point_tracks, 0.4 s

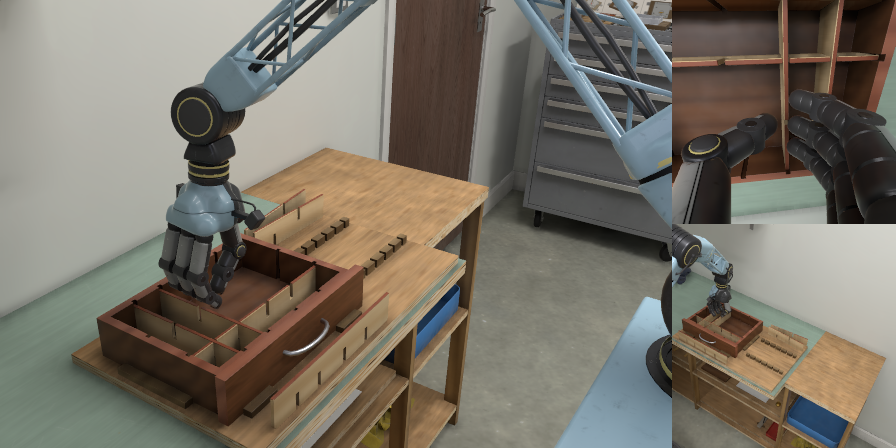R -200 96 1079, -7 92 38, -60 26 -76, 10, tips 0 -19 175, 30 14 178, 0 14 178, -30 15 178. Base. Camera 700, 1 -89 -45
0: (207.6, 213.2, 1.034)
1: (214.4, 281.1, 1.091)
2: (200.2, 287.5, 1.068)
3: (0.000, -0.019, 0.175)
4: (0.030, 0.014, 0.178)
5: (0.000, 0.014, 0.178)
6: (-0.030, 0.015, 0.178)
base: (0.000, 0.000, 0.000)

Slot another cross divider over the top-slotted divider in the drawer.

0: (222.1, 181.6, 1.089)
1: (231.6, 247.0, 1.148)
2: (213.9, 251.4, 1.130)
3: (0.000, -0.020, 0.176)
4: (0.030, 0.017, 0.178)
5: (0.000, 0.016, 0.178)
6: (-0.030, 0.017, 0.178)
